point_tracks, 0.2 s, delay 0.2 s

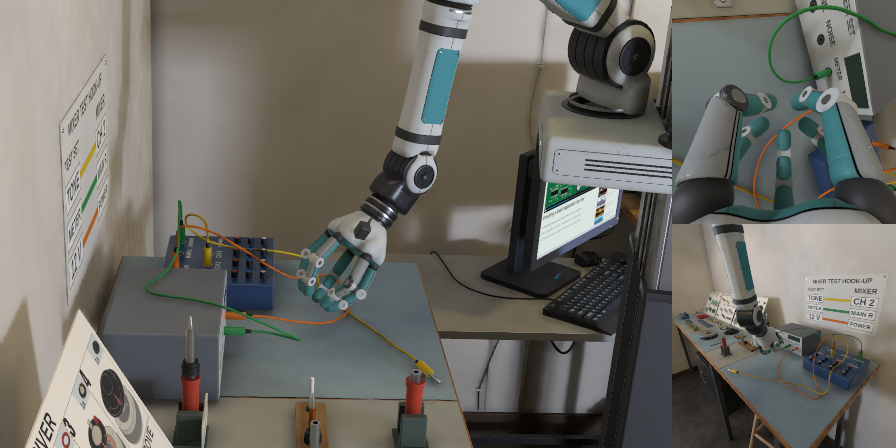R -28 113 1778, -59 80 -6, -46 -27 84, 36, tips 0 -26 146, 24 -8 147, 15 21 146, -15 21 146, -25 -8 147. Camera 853, 5 -93 -36
0: (361.7, 233.1, 1.786)
1: (325.7, 298.5, 1.755)
2: (310.2, 287.2, 1.802)
3: (0.000, -0.026, 0.146)
4: (0.024, -0.008, 0.147)
5: (0.015, 0.021, 0.146)
6: (-0.015, 0.021, 0.146)
7: (-0.025, -0.008, 0.147)

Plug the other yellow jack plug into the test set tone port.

0: (389.8, 230.7, 1.796)
1: (380.0, 301.3, 1.747)
2: (351.0, 295.3, 1.779)
5: (0.015, 0.021, 0.147)
